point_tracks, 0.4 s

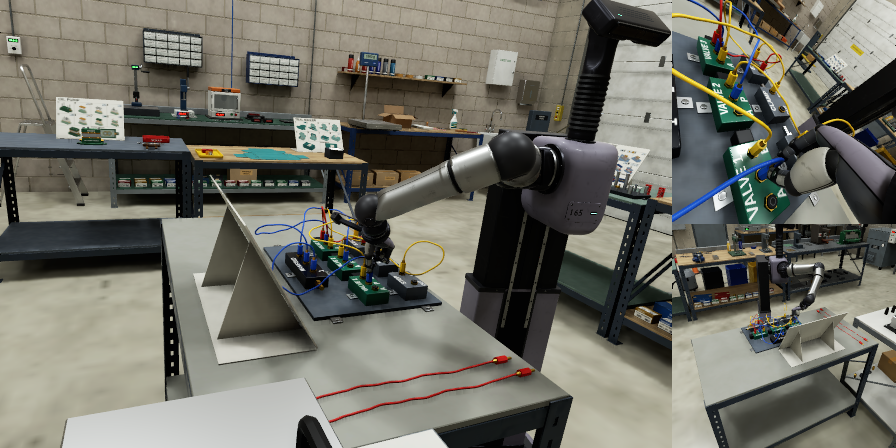R 87 108 1130, -21 90 38, 61 -18 77, 0, tips 12 31 104, 16 45 105, 5 37 53, -8 35 48. Base. Camera 503, 8 -95 -29
0: (382.7, 222.7, 1.085)
1: (368.4, 268.2, 1.122)
2: (372.9, 266.1, 1.138)
3: (0.012, 0.031, 0.104)
4: (0.016, 0.045, 0.105)
5: (0.005, 0.037, 0.053)
6: (-0.008, 0.035, 0.048)
base: (0.000, 0.000, 0.000)

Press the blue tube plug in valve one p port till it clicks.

0: (382.2, 222.4, 1.086)
1: (367.7, 267.9, 1.123)
2: (372.2, 265.8, 1.138)
3: (0.012, 0.028, 0.104)
4: (0.013, 0.048, 0.105)
5: (0.005, 0.037, 0.057)
6: (-0.008, 0.034, 0.052)
